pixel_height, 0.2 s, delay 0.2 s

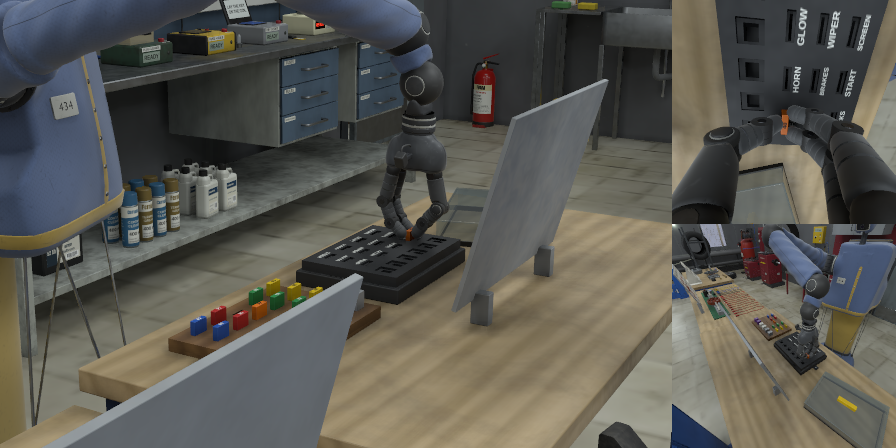R 141 558 1944, -4 100 3, -87 -5 49, 2, tips 0 -12 175, 15 13 177, -15 13 177. Base. Camera 624, 0 27 96, 100 -1 0

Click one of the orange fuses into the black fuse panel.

R410226066500500500505t500497501i500503501m500503500 B500500500
